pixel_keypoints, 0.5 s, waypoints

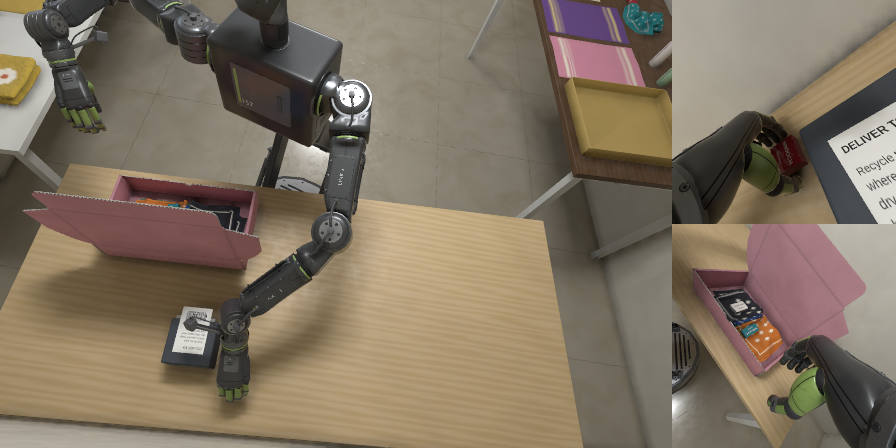R -633 -283 986, -10 42 90, 33 87 -37, 50, tips 15 14 124, 21 79 125, 4 79 125, -12 80 122, -28 82 109. L -271 396 962, -10 49 87, 5 -87 49, 62, tips 15 -8 124, 21 -86 126, 4 -84 125, -13 -84 122, -27 -85 109. Base. Camera 1082, 10 -42 -90

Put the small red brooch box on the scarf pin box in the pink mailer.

R240290500263327498265354501t500500500i500500500m500500500r500500500l500499501 L388715500398705496393745504t500493500i500509500m500509500r500510500l500508500 B500500500
